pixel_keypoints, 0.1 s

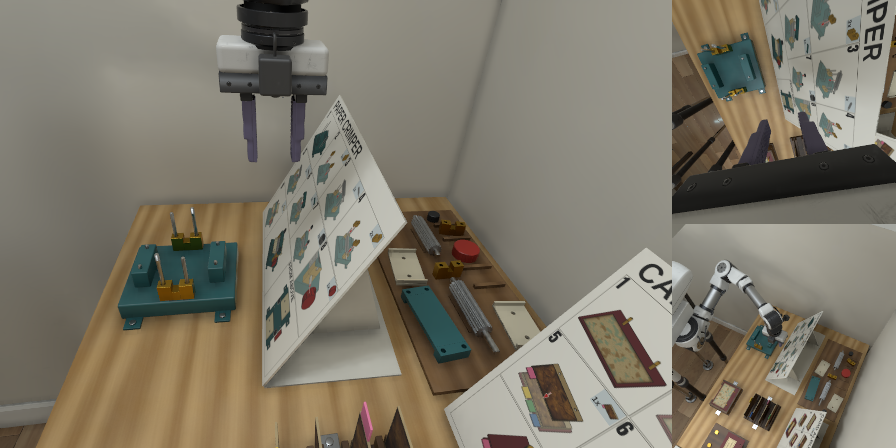R -74 -89 469, -8 82 56, 98 -4 19, 40. Base. Camera 480, 7 -82 -57

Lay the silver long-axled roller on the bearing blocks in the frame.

R498210489466375491514375491
